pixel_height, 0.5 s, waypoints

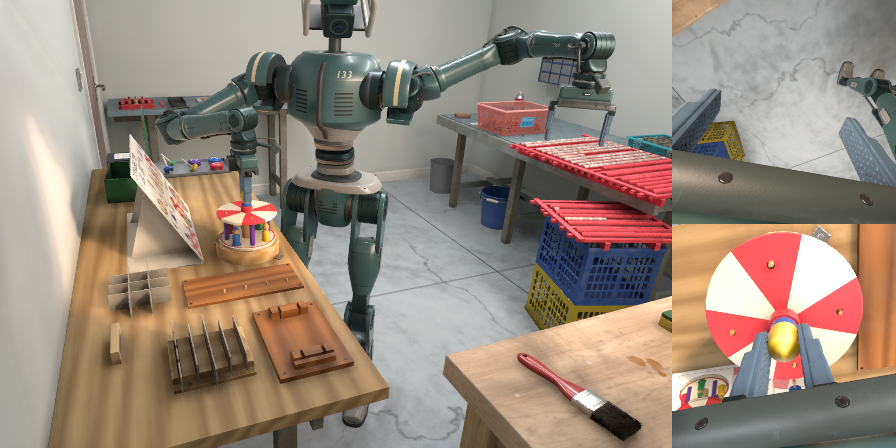R -231 475 1247, 0 100 0, 40 0 -92, 25. L 584 269 1161, 0 100 0, -95 0 31, 110. Base. Camera 642, 1 40 91, 100 -3 0

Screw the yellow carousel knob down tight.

R245195168500500500535 L574137373 B500500500
